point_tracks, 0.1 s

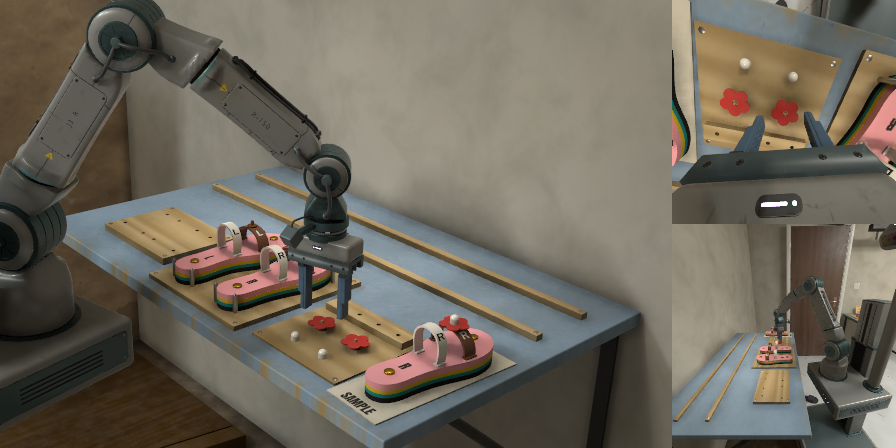R -19 129 1506, -3 93 36, -86 -21 47, 57. Base. Camera 719, 3 -93 -37
0: (325.1, 233.9, 1.462)
1: (344.0, 310.2, 1.488)
2: (302.9, 298.1, 1.524)
base: (0.000, 0.000, 0.000)

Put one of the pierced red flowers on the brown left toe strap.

0: (325.3, 235.1, 1.463)
1: (344.1, 311.3, 1.489)
2: (303.1, 299.2, 1.525)
